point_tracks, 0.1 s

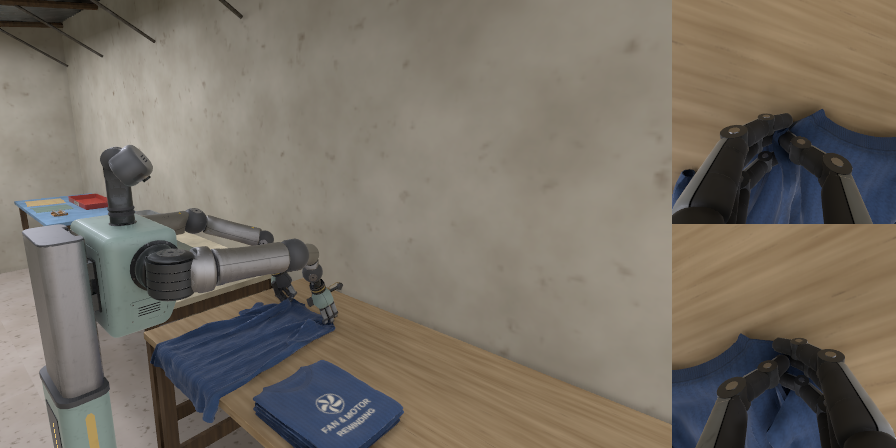R -29 373 1661, 25 84 49, 49 32 -81, 0, tips 0 -3 142, 23 -3 142, 0 13 147, -23 -1 143. L -203 327 1830, 27 84 48, 83 5 -55, 0, tips 0 4 142, 23 0 143, 0 -14 147, -23 -1 143. Base. Camera 804, 1 -97 -24
0: (319.6, 294.1, 1.603)
1: (326.4, 315.5, 1.669)
2: (328.8, 318.1, 1.653)
3: (0.000, -0.003, 0.142)
4: (0.023, -0.003, 0.142)
5: (0.000, 0.013, 0.147)
6: (-0.023, -0.001, 0.143)
10: (279.4, 276.5, 1.773)
11: (290.3, 298.1, 1.825)
12: (286.8, 297.4, 1.836)
13: (0.000, 0.004, 0.142)
14: (0.023, 0.000, 0.143)
15: (0.000, -0.014, 0.147)
16: (-0.023, -0.001, 0.143)
base: (0.000, 0.000, 0.000)

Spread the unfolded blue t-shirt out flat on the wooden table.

0: (320.0, 294.3, 1.605)
1: (326.8, 315.7, 1.671)
2: (329.2, 318.3, 1.655)
3: (0.000, 0.010, 0.134)
4: (0.023, -0.002, 0.142)
5: (0.000, -0.003, 0.142)
6: (-0.023, -0.002, 0.142)
10: (279.8, 276.7, 1.775)
11: (290.7, 298.3, 1.827)
12: (287.2, 297.6, 1.838)
13: (0.000, -0.009, 0.134)
15: (0.000, 0.001, 0.142)
16: (-0.023, 0.001, 0.142)
base: (0.035, 0.000, 0.002)
